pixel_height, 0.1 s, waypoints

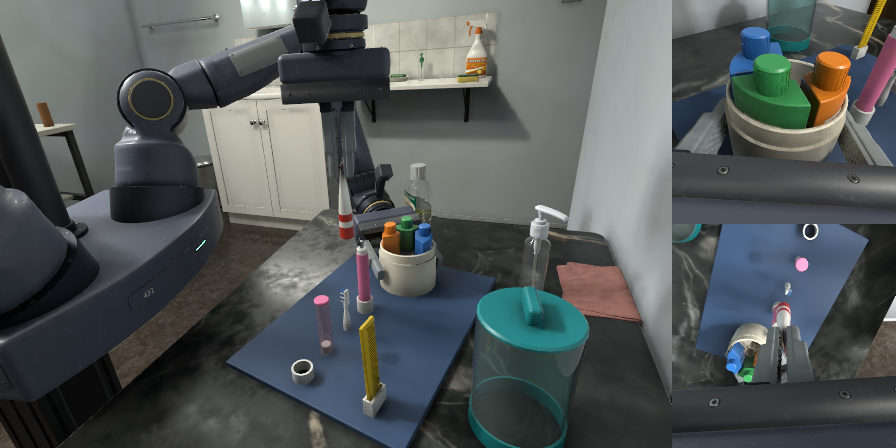R -3 124 442, -1 100 -1, -99 -1 11, 5. L 91 323 550, 25 26 -93, -97 0 -26, 89. Base. Camera 365, -3 41 91, 100 8 0

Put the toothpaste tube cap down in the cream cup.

R368144254501472500500 L407263043499499501492 B500500500
